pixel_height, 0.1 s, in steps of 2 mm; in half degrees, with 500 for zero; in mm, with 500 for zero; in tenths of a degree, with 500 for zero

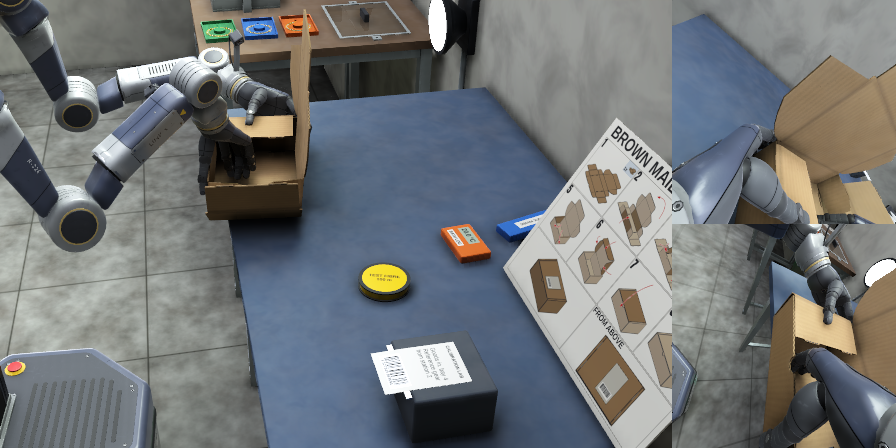R -219 788 1336, -7 98 -21, 36 22 91, 96, tips 15 -9 123, 21 106 124, 5 104 125, -12 107 121, -28 103 103. L -114 742 1477, 16 15 -98, -96 -22 -19, 96, tips 15 11 123, 21 -106 124, 4 -107 125, -12 -107 122, -28 -103 103. Base. Camera 1638, 0 55 83, 100 0 0

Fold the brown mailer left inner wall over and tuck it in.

R217182422496499503499t498502501i500500500m500497502r500500501l500501500 L278125446501500499491t491495499i500501501m500500500r500500499l499498499 B500500500
